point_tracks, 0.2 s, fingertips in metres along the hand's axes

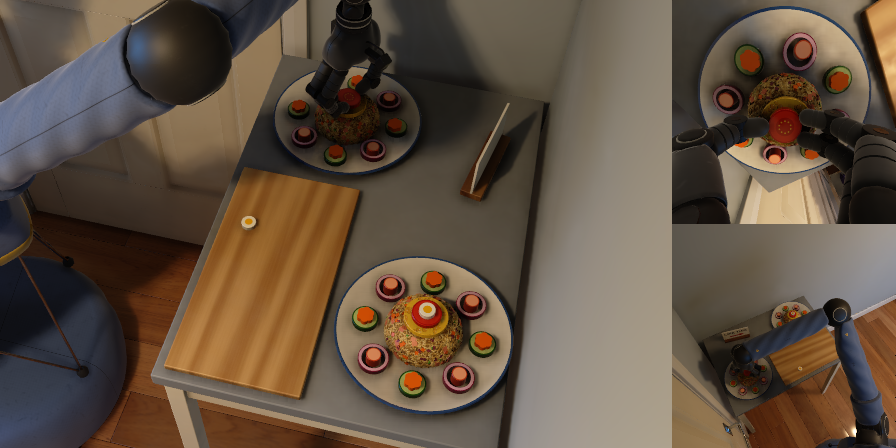R 25 -229 1561, -2 60 80, -76 51 -40, 34, tips 0 -29 159, 15 27 160, -15 27 160. Base. Camera 1181, 2 -60 -80
0: (351.0, 48.2, 1.465)
1: (359.5, 91.7, 1.572)
2: (337.3, 104.8, 1.551)
3 thumb: (0.000, -0.029, 0.159)
4 index: (0.015, 0.027, 0.160)
5 middle: (-0.015, 0.027, 0.160)
base: (0.000, 0.000, 0.000)

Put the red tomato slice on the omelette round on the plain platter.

0: (350.8, 47.1, 1.462)
1: (360.3, 90.1, 1.570)
2: (335.9, 104.4, 1.547)
3 thumb: (0.000, -0.032, 0.159)
4 index: (0.015, 0.030, 0.160)
5 middle: (-0.015, 0.031, 0.160)
